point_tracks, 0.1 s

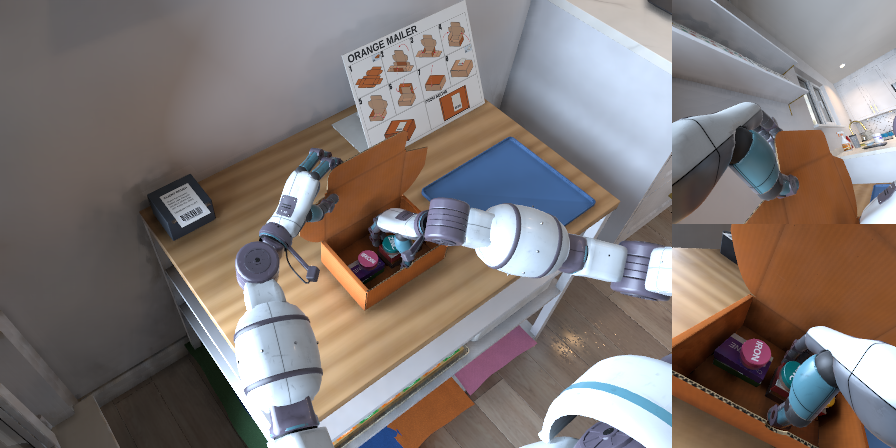R 132 67 1434, -2 61 79, -60 -64 48, 74, tips 21 11 153, 29 105 155, 6 104 154. L -8 -86 1248, 51 -30 80, -4 93 37, 55, tips 22 -21 153, 30 -96 155, 6 -96 154. Base. Camera 1996, 1 -61 -79
0: (395.7, 220.1, 1.338)
1: (403.9, 264.5, 1.411)
2: (378.4, 238.2, 1.456)
3: (0.021, 0.011, 0.153)
4: (0.029, 0.105, 0.155)
5: (0.006, 0.104, 0.154)
10: (298.1, 196.4, 1.152)
11: (330.3, 198.2, 1.262)
12: (331.6, 163.5, 1.234)
13: (0.022, -0.021, 0.153)
14: (0.030, -0.096, 0.155)
15: (0.006, -0.096, 0.154)
base: (0.000, 0.000, 0.000)

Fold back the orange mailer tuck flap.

0: (395.0, 223.3, 1.349)
1: (403.8, 267.8, 1.420)
2: (378.1, 241.5, 1.467)
3: (0.022, 0.011, 0.153)
4: (0.029, 0.104, 0.155)
5: (0.006, 0.110, 0.156)
10: (299.5, 203.2, 1.153)
11: (328.7, 199.6, 1.266)
12: (335.6, 167.8, 1.228)
13: (0.021, -0.020, 0.153)
15: (0.006, -0.096, 0.155)
